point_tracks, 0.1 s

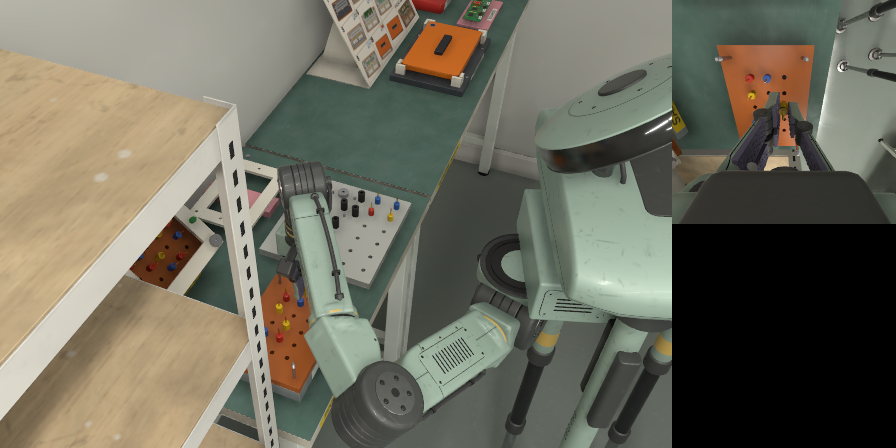R -51 112 1271, 1 70 71, 92 28 -28, 10. Base. Camera 1094, 0 -71 -71
0: (304.2, 239.8, 1.185)
1: (299.2, 283.2, 1.275)
2: (314.2, 288.2, 1.266)
base: (0.000, 0.000, 0.000)

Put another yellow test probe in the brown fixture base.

0: (291.1, 260.8, 1.152)
1: (289.3, 305.1, 1.239)
2: (299.6, 308.7, 1.234)
